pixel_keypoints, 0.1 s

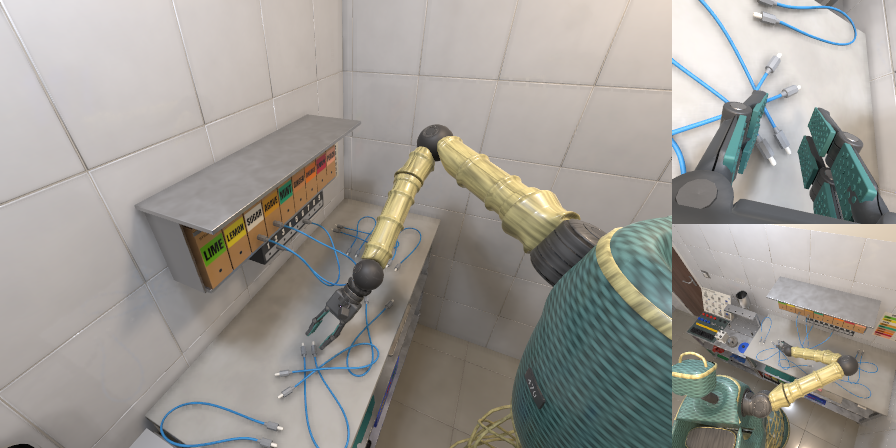R -47 324 920, -59 79 16, -74 -61 29, 42. Base. Camera 919, -2 -82 -57

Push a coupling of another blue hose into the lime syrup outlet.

R506626502487682495474657504
